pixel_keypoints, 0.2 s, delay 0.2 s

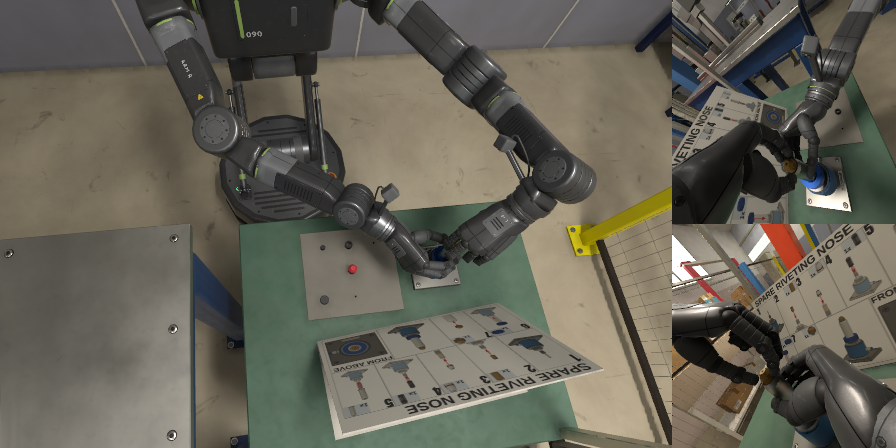R 235 56 832, 93 0 37, 13 93 -34, 20, tips 15 28 124, 21 62 124, 4 63 125, -13 63 122, -28 64 109. L 239 38 788, -9 37 93, 83 -48 27, 23, tips 15 -28 124, 23 -66 125, 6 -66 125, -10 -40 65, -22 -39 59. Base. Camera 911, 7 -35 -93

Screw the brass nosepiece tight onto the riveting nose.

R562543500611524501616556499t500499500i500501500m500501500r500501500l500501500 L649492498635515502610539495t500510500i500491500m500490500r500500501l500500501 B500500500
